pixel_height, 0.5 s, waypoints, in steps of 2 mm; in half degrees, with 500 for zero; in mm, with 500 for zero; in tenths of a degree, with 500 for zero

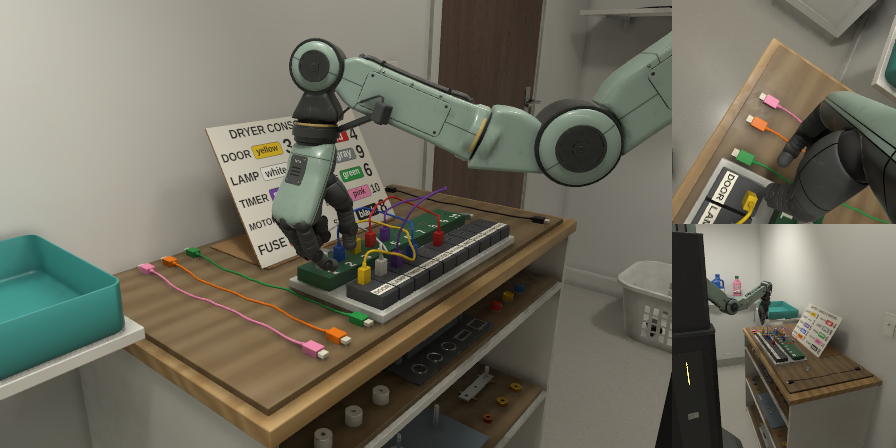R 3 296 754, 39 86 33, -63 51 -59, 11, tips 20 35 148, 21 78 150, 8 53 89, -13 49 80. Base. Camera 1267, 0 32 95, 100 0 0

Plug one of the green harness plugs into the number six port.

R338284458492493497501t500499500i500501500m500500500r500500500 B500500500
